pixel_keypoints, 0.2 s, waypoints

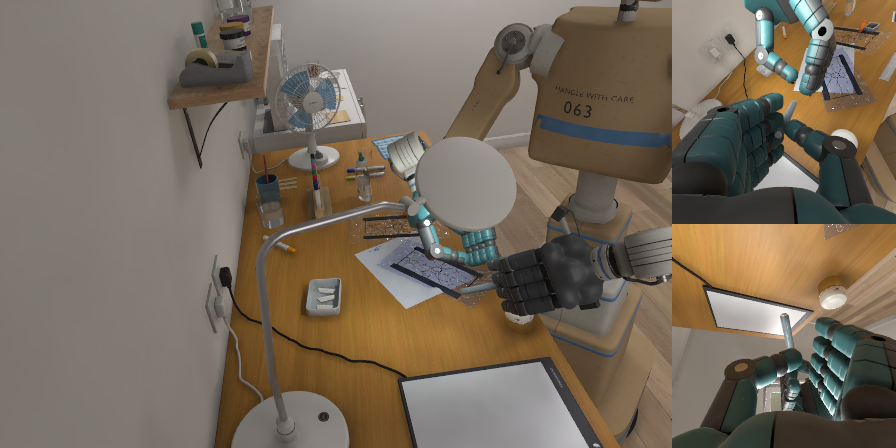R 265 83 1073, 40 91 -12, 89 -35 29, 17, tips 0 11 166, 43 54 184, 14 54 184, -14 54 184, -43 54 184. L 343 116 991, -61 26 75, 72 -19 66, 0, tips 0 15 179, 43 -11 183, 14 -11 183, -14 -11 183, -43 -11 183. Camera 882, -11 -83 -54

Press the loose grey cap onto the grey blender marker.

R599485496614566493628555502t500499500i500500500m500500500r500500500l500500500 L727562499672581498667586498t500481491i500509496m500508496r500508496l500509497
